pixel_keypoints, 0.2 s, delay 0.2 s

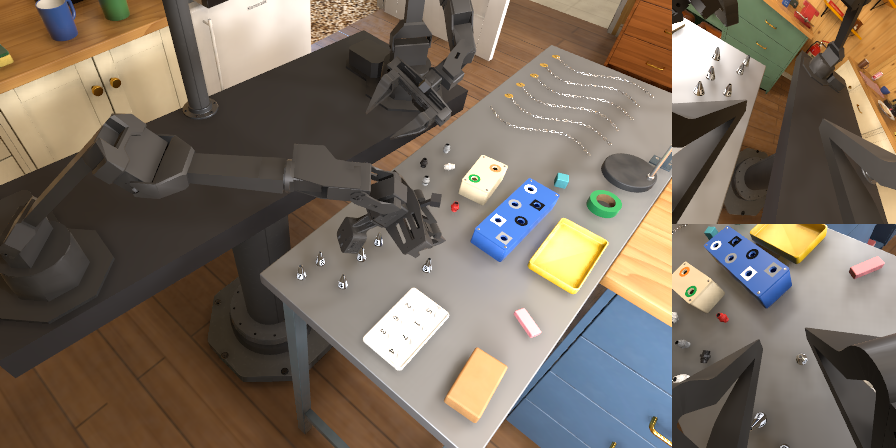R 167 12 807, 65 35 67, 22 76 -61, 40. L 88 -190 888, -75 66 -3, -65 -74 17, 66. Camera 1582, 2 -64 -77

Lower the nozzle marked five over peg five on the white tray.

R560481523592500521604539522 L593286500530324500561372500
